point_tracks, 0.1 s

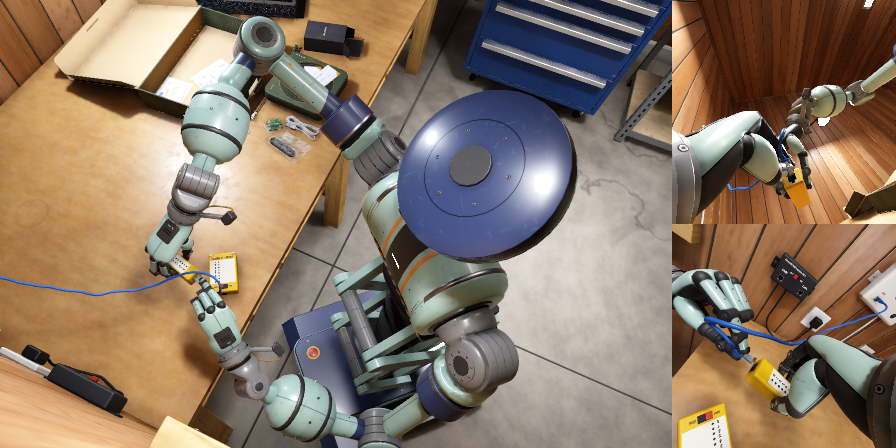R -335 85 1062, -11 45 89, -65 64 -41, 26, tips 15 24 125, 25 64 126, 6 65 126, -10 42 56. L -267 125 1025, -53 -67 52, 8 57 82, 0, tips 15 -38 124, 16 -56 125, 7 -45 63, -10 -42 56. Camera 1142, 4 -46 -88
0: (165.6, 239.4, 0.956)
1: (184.5, 255.9, 1.072)
2: (167.6, 270.6, 1.053)
3: (0.015, 0.024, 0.125)
4: (0.025, 0.064, 0.126)
5: (0.006, 0.065, 0.126)
6: (-0.010, 0.042, 0.056)
10: (228.6, 331.0, 0.963)
11: (205.2, 287.0, 1.033)
12: (202.4, 282.4, 1.017)
13: (0.015, -0.038, 0.124)
14: (0.016, -0.056, 0.125)
15: (0.007, -0.045, 0.063)
16: (-0.010, -0.042, 0.056)

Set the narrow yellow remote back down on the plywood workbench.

0: (163.8, 238.7, 0.958)
1: (180.1, 257.7, 1.071)
2: (168.8, 267.5, 1.058)
3: (0.018, 0.057, 0.113)
4: (0.022, 0.047, 0.120)
5: (0.006, 0.049, 0.119)
6: (-0.010, 0.042, 0.057)
10: (229.5, 331.9, 0.961)
11: (206.0, 287.8, 1.031)
12: (203.1, 283.2, 1.015)
13: (0.019, -0.065, 0.111)
14: (0.021, -0.029, 0.111)
15: (0.006, -0.045, 0.063)
16: (-0.010, -0.041, 0.057)
